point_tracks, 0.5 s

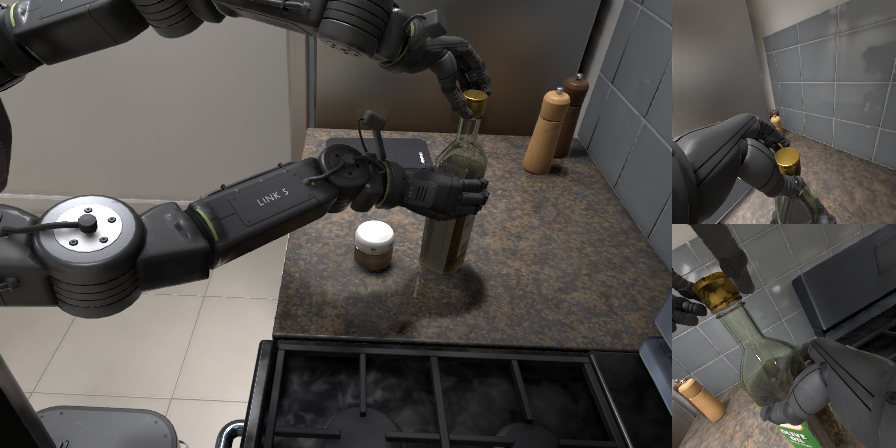R 178 -65 744, 55 -19 81, 80 38 -46, 55, tips 14 7 105, 19 74 105, 5 74 105, -9 74 102, -22 74 92. L 178 -160 666, 56 73 38, -52 67 -53, 40, tips 13 -13 105, 18 -66 106, 3 -66 105, -10 -66 103, -24 -68 92. Camera 570, 2 -78 -62
0: (423.6, 189.3, 0.647)
1: (434.7, 169.3, 0.762)
2: (481.9, 186.8, 0.727)
3: (0.014, 0.007, 0.105)
4: (0.019, 0.074, 0.105)
5: (0.005, 0.074, 0.105)
6: (-0.009, 0.074, 0.102)
7: (-0.022, 0.074, 0.092)
10: (426.4, 17.4, 0.621)
11: (463.7, 112.3, 0.650)
12: (481.1, 87.1, 0.682)
13: (0.013, -0.013, 0.105)
14: (0.018, -0.066, 0.106)
15: (0.003, -0.066, 0.105)
16: (-0.010, -0.066, 0.103)
17: (-0.024, -0.068, 0.092)

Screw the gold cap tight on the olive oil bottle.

0: (423.9, 192.6, 0.650)
1: (439.4, 173.8, 0.761)
2: (476.9, 188.1, 0.734)
3: (0.011, 0.054, 0.089)
4: (0.017, 0.046, 0.100)
5: (0.004, 0.059, 0.102)
6: (-0.009, 0.067, 0.102)
7: (-0.022, 0.072, 0.093)
10: (423.8, 21.8, 0.611)
11: (465.4, 114.9, 0.647)
12: (476.5, 87.7, 0.682)
13: (0.013, -0.012, 0.105)
16: (-0.010, -0.067, 0.103)
